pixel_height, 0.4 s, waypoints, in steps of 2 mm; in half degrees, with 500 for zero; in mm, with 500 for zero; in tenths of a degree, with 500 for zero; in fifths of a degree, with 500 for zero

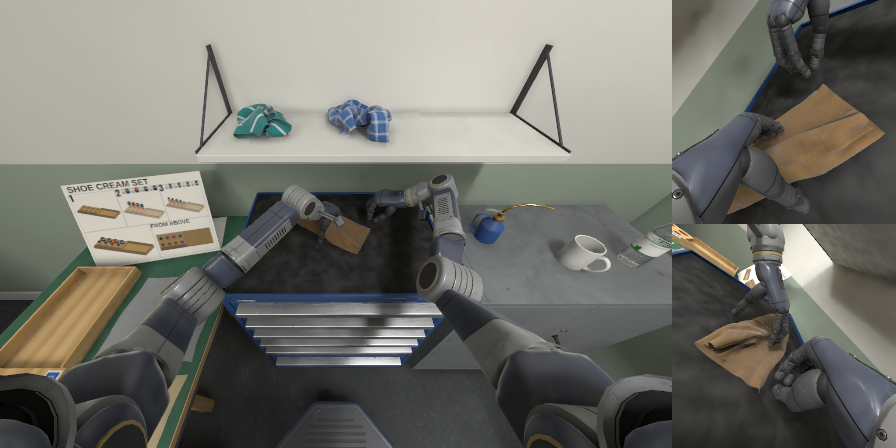R 130 542 555, -33 94 10, -88 -34 32, 5, tips 15 37 124, 21 57 126, 4 57 125, -12 57 122, -28 59 109. L -23 566 522, -2 100 3, -52 2 -86, 96, tips 15 10 124, 21 -104 124, 4 -104 125, -13 -105 122, -28 -103 103. Base. Head 0 46. Camera 1549, 0 72 70, 100 0 0

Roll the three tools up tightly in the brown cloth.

R372217503500500500501t500499500i500500500m500499500r500500500l500501500 L328229490500500500500t500496501i500506501m500505500r500505500l500502502 B500500500 E504497
